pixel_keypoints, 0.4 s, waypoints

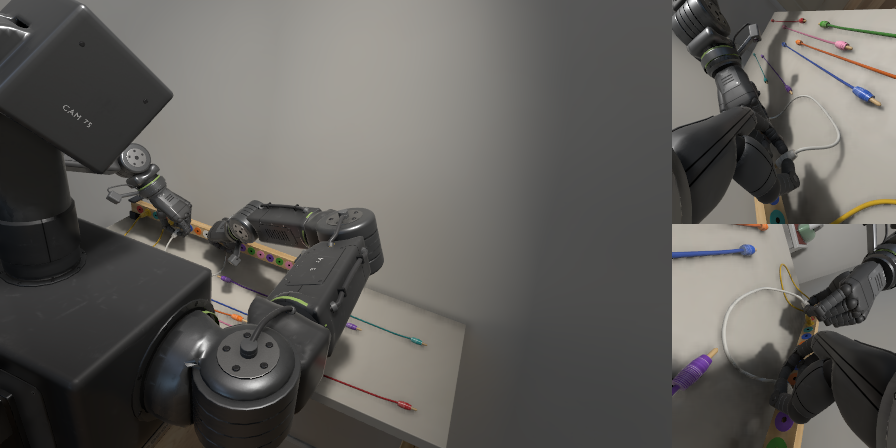R -267 64 1043, 0 53 85, -91 -35 21, 0, tips 16 32 90, 17 43 91, 6 37 54, -8 34 49, -18 34 44. L -383 26 1030, -8 73 67, -93 -29 20, 2, tips 15 -28 91, 16 -47 91, 6 -37 55, -8 -35 49, -18 -34 45. Base. Camera 647, 16 -85 -50

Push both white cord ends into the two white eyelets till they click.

R380492472398535473387528476t498489501i497515500m500500508r500500506l500499504 L341459509345516504351519505t500497499i501504498m500500500r500500500l500500500 B500500500
